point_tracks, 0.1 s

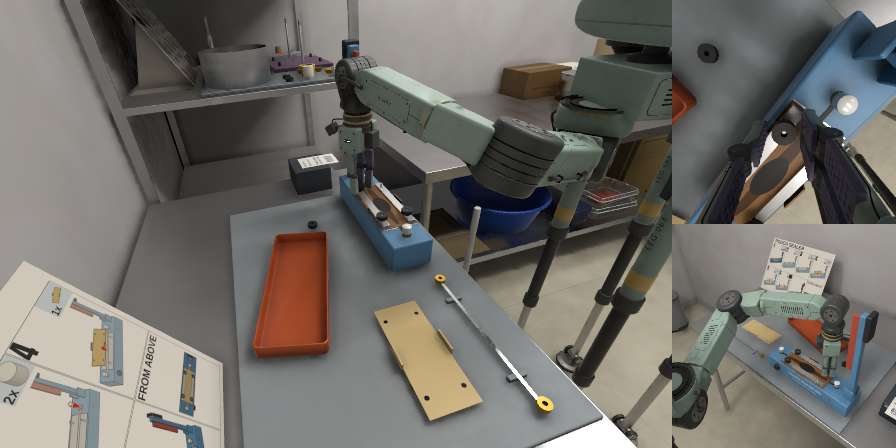R 57 -100 823, 6 83 55, 59 -48 66, 34. Base. Camera 1281, -6 -83 -55
0: (357.0, 134.3, 0.757)
1: (352.3, 186.7, 0.805)
2: (364.2, 178.0, 0.841)
base: (0.000, 0.000, 0.000)

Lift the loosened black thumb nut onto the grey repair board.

0: (357.1, 134.2, 0.757)
1: (355.1, 183.4, 0.818)
2: (361.8, 181.0, 0.827)
